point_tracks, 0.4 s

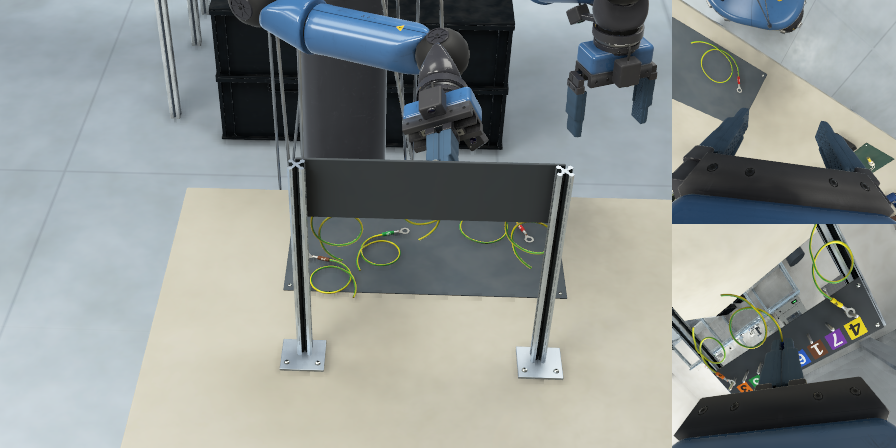R 135 -63 1420, -6 77 -63, 90 -23 -37, 5. L 396 -153 1633, 4 80 60, 96 -21 21, 94. Camera 1935, -2 -76 -65
0: (441.5, 106.6, 1.495)
1: (432.5, 175.9, 1.424)
2: (450.6, 171.1, 1.415)
10: (615.3, 44.3, 1.561)
11: (641.4, 110.6, 1.645)
12: (570.7, 125.3, 1.621)

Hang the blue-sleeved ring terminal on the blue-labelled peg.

0: (446.8, 112.8, 1.486)
1: (440.2, 182.7, 1.414)
2: (455.1, 178.7, 1.407)
10: (615.2, 44.3, 1.561)
11: (641.3, 110.6, 1.645)
12: (570.6, 125.3, 1.621)
